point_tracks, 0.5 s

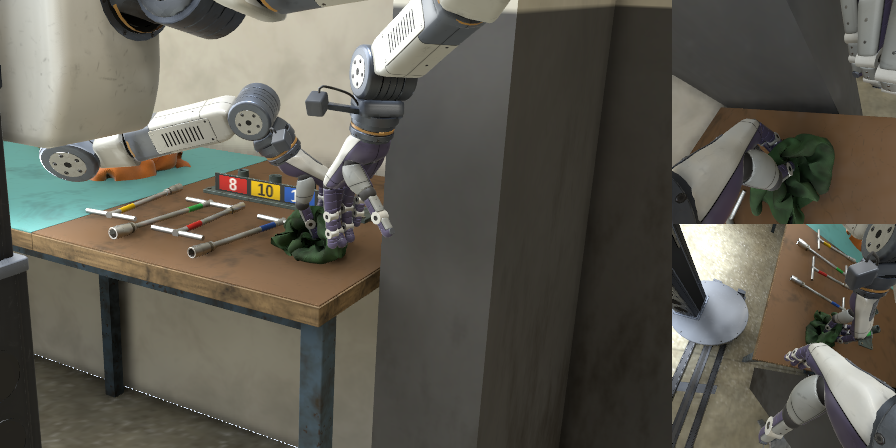R 33 14 1108, 22 97 -1, -57 14 81, 96, tips 15 -12 123, 21 106 124, 4 106 125, -13 107 122, -28 104 102. L -28 11 1325, -3 96 29, -95 6 -30, 3, tips 18 -41 123, 21 -60 126, 4 -60 125, -13 -54 122, -28 -55 109. Camera 439, 3 -96 -29
0: (339.0, 147.9, 1.109)
1: (385.2, 227.5, 1.061)
2: (334.5, 238.5, 1.155)
3: (0.015, -0.012, 0.123)
4: (0.021, 0.106, 0.124)
5: (0.004, 0.106, 0.125)
6: (-0.013, 0.107, 0.122)
7: (-0.028, 0.104, 0.102)
10: (319.8, 157.8, 1.290)
11: (310.9, 230.0, 1.322)
12: (324.6, 229.2, 1.329)
13: (0.018, -0.041, 0.123)
14: (0.021, -0.060, 0.126)
15: (0.004, -0.060, 0.125)
16: (-0.013, -0.054, 0.122)
17: (-0.028, -0.055, 0.109)

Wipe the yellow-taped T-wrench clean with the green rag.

0: (338.9, 147.9, 1.109)
1: (385.1, 227.5, 1.061)
2: (334.3, 238.6, 1.155)
10: (317.1, 141.9, 1.288)
11: (309.4, 214.6, 1.321)
12: (321.3, 214.0, 1.326)
13: (0.017, -0.058, 0.115)
14: (0.020, -0.044, 0.120)
15: (0.004, -0.055, 0.123)
16: (-0.012, -0.053, 0.122)
